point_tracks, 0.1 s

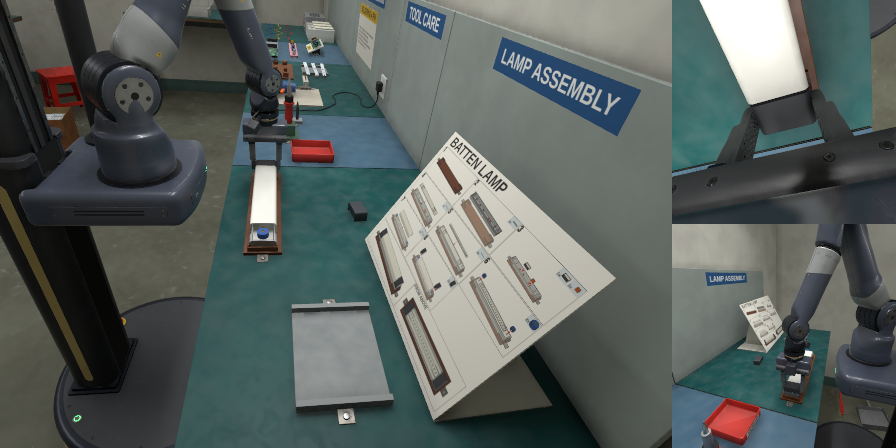R -191 -164 1051, -8 82 57, -99 0 -15, 55. Base. Camera 527, 9 -82 -57
0: (264.1, 120.6, 0.982)
1: (279.0, 163.3, 1.056)
2: (251.2, 162.8, 1.045)
base: (0.000, 0.000, 0.000)

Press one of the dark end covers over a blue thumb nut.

0: (264.0, 125.6, 0.990)
1: (277.0, 167.7, 1.063)
2: (252.9, 167.3, 1.054)
